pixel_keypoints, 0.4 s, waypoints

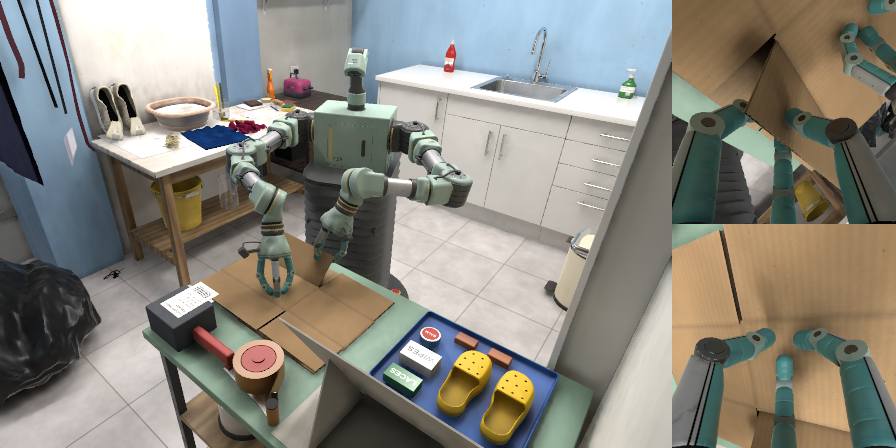R -157 176 1151, 6 99 9, -17 -8 98, 20, tips 0 -18 147, 14 11 146, -16 10 146. L -44 88 1229, -45 83 33, -62 -2 -78, 17, tips 0 10 147, 21 -12 146, -13 -9 148. Base. Camera 1544, 1 -87 -50

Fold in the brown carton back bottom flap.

R438533502442603499441596507t500501500i504501502m493506504 L502493500481545506486546495t500500499i501500500m508506498 B500500500
